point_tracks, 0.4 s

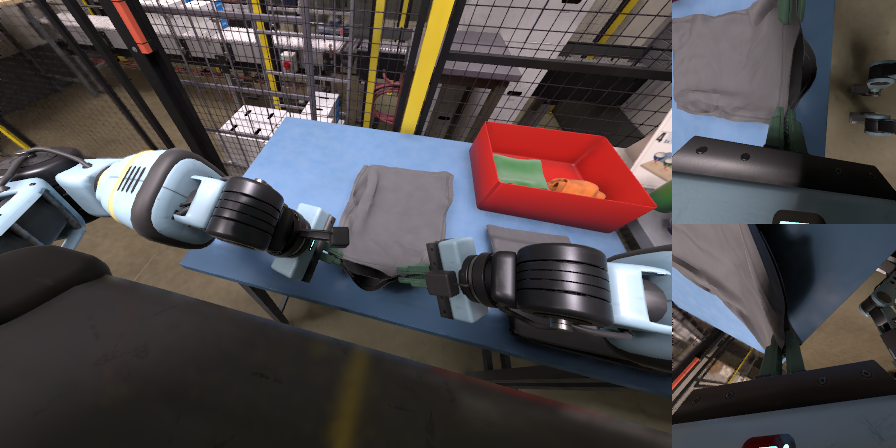R 128 92 412, -51 14 85, 18 98 -6, 7. L -2 62 431, 49 35 80, -38 91 -16, 4. Base. Head 14 54. Camera 503, 0 -58 -81
0: (471.8, 277.2, 0.310)
1: (403.4, 265.9, 0.413)
2: (406.2, 280.4, 0.411)
10: (294.1, 236.8, 0.335)
11: (331.5, 261.2, 0.429)
12: (336.2, 249.7, 0.433)
base: (0.000, 0.000, 0.000)
head: (0.251, 0.951)

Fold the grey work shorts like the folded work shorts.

0: (497.2, 268.4, 0.272)
1: (412.1, 257.1, 0.371)
2: (412.8, 274.2, 0.367)
10: (284.8, 215.9, 0.298)
11: (330.8, 250.8, 0.386)
12: (334.4, 240.0, 0.391)
